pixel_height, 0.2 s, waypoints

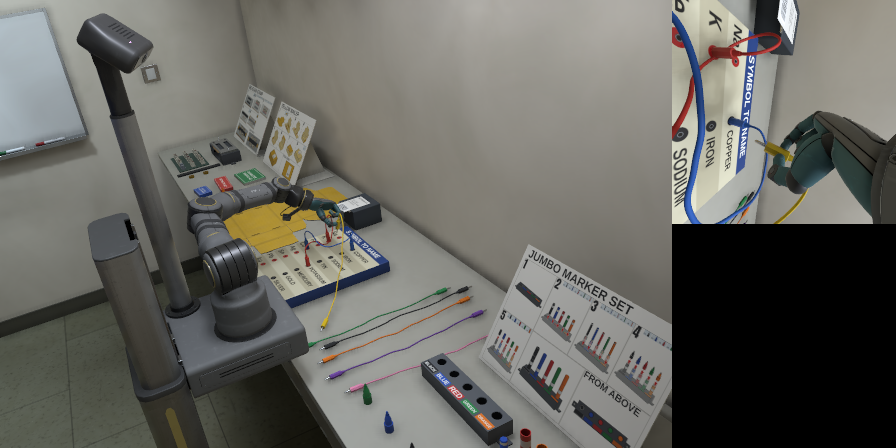R -106 832 1645, 54 68 -50, 68 0 73, 2, tips 15 28 90, 15 48 92, 6 37 53. Base. Camera 981, -6 45 89, 99 14 0

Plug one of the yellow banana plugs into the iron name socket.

R339233114491495490498t500507497i501493497m500500500 B500500500
